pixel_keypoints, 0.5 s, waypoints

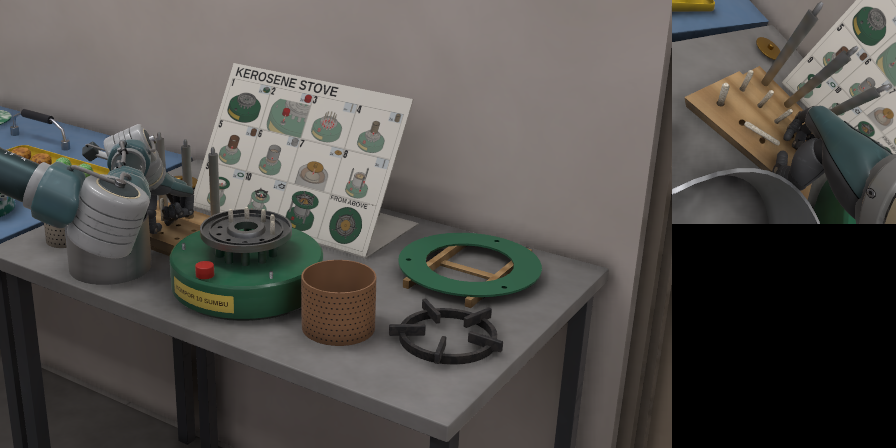R -319 12 1982, -1 92 40, 44 -36 82, 8, tips 17 30 106, 18 64 108, 6 43 75, -10 40 66, -22 39 59. Base. Camera 840, 1 -91 -40

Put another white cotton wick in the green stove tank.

R325419500325512502332506499t500504501i500495500m500500500r500500500l500501499 B500500500
